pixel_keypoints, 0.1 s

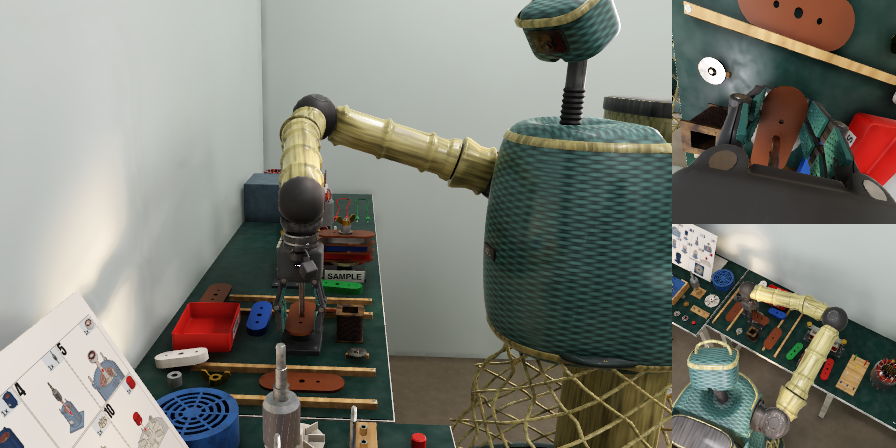R -68 180 1087, -3 96 27, -100 -4 3, 56. Base. Camera 534, 2 -96 -27

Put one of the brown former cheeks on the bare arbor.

R463551500486642500441639500 B500500500
